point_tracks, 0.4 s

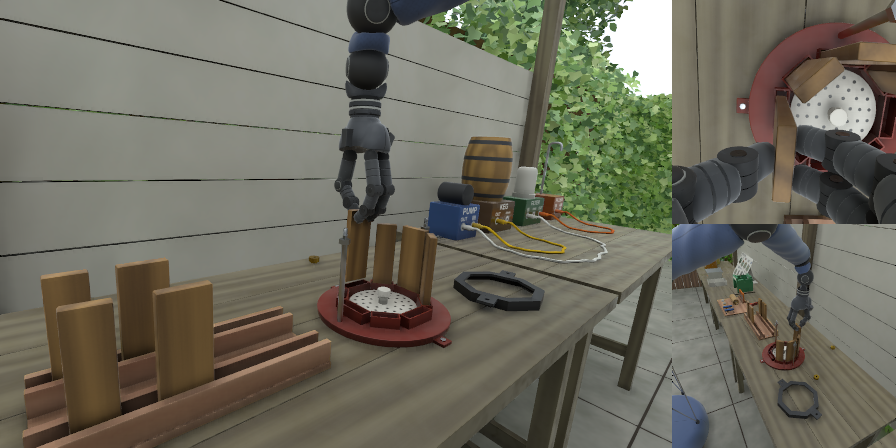R 47 -26 693, -3 98 18, 64 16 -75, 7, tips 0 -15 176, 15 14 178, -15 14 178. Base. Camera 297, 6 -98 -20
0: (362.2, 147.3, 0.672)
1: (354.5, 209.1, 0.703)
2: (364.1, 210.8, 0.683)
3: (0.000, -0.015, 0.176)
4: (0.015, 0.014, 0.178)
5: (-0.015, 0.014, 0.178)
base: (0.000, 0.000, 0.000)

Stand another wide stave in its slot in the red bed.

0: (361.5, 153.1, 0.673)
1: (355.9, 214.7, 0.703)
2: (363.0, 216.1, 0.688)
3: (0.000, 0.010, 0.162)
4: (0.015, -0.007, 0.168)
5: (-0.015, -0.007, 0.168)
